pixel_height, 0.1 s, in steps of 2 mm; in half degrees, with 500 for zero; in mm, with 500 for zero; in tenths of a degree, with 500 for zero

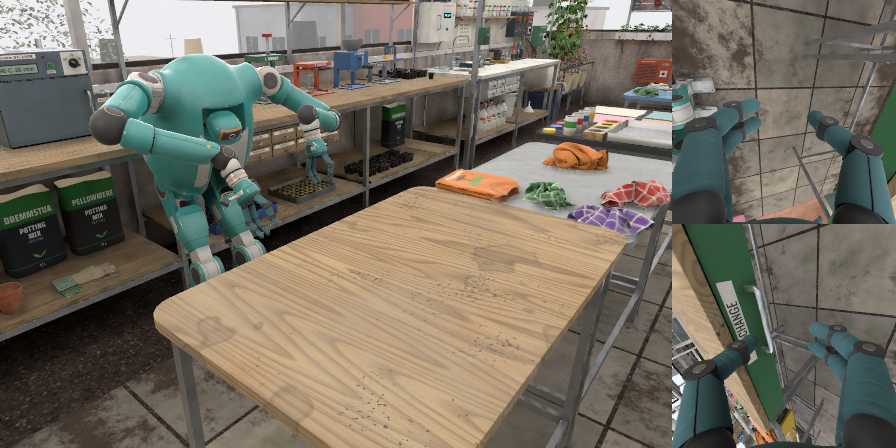R -198 537 1239, 54 76 -37, -52 64 56, 57, tips 0 -38 145, 12 36 147, -12 36 147. L -53 537 1676, 23 96 -17, 72 -28 -63, 52, tips 0 35 145, 12 -34 147, -12 -34 147. Base. Camera 1317, 0 39 92, 100 1 0

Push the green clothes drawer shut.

R254222393506500504509t500497500i500504500m500504500 L322177390500500500509t500503500i500497500m500496500 B500500500
